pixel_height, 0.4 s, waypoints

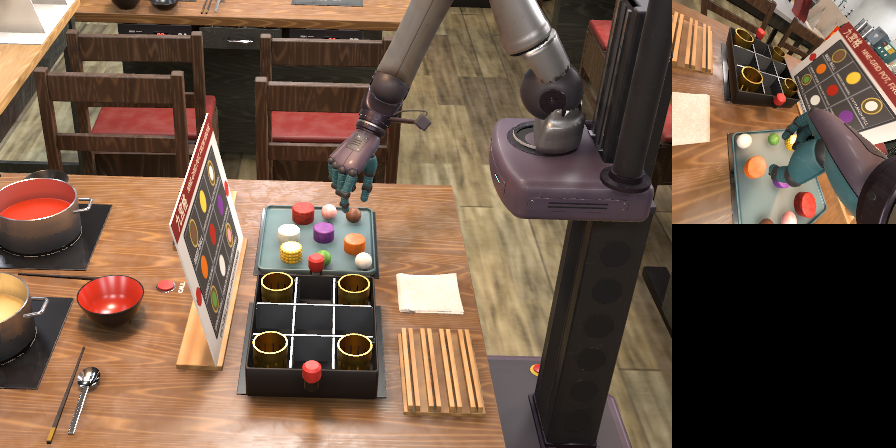R 64 927 1547, -2 100 -3, -62 -4 -78, 29, tips 15 16 125, 15 76 125, 7 44 74, -10 40 66, -21 39 60. Base. Camera 1060, 2 54 84, 100 -3 0

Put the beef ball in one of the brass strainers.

R354186103503514498499t500500500i500500501m500500500r500501499l500500500
